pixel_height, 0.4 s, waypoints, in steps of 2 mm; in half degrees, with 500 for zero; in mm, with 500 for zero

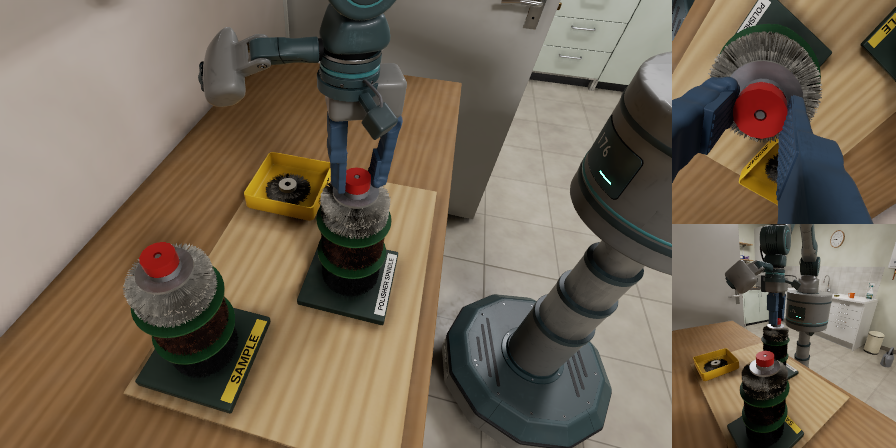R 15 343 396, -1 100 0, -99 -1 -14, 34. Camera 1443, 1 74 67, 100 -1 0

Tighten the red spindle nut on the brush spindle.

R343176551500521500466
